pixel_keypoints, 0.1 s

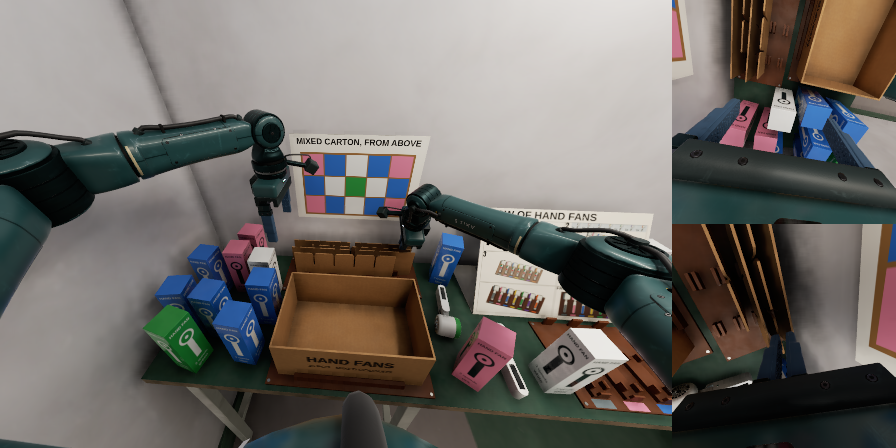R 206 62 688, 2 56 83, 6 -83 56, 7. L -134 -7 539, 0 81 59, -8 59 -80, 110. Base. Head 5 36. Camera 577, 0 -81 -59

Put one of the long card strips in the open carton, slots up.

R576499506566538501565523509 L435424500 B500500500
